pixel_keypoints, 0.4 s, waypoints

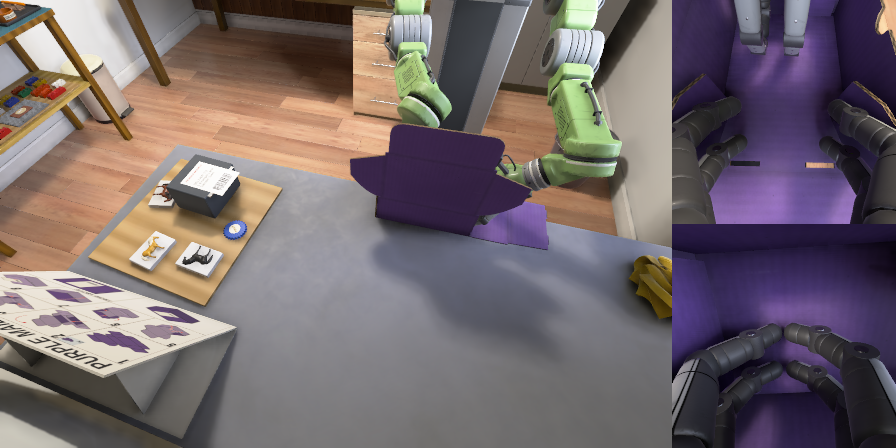R 169 -57 815, 4 60 80, 95 23 -22, 1, tips 18 -9 144, 18 8 144, -18 9 144, -18 -9 144. L 287 -52 782, -65 27 71, 28 -78 55, 72, tips 18 44 147, 18 -44 147, -18 -42 147, -18 41 147. Base. Camera 645, -4 -59 -81

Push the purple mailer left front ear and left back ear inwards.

R575411512563463513575467510t500495502i500505502m500504502r500495502 L675437502623447498620485507t500493499i500509499m500510499r500490499 B500500500
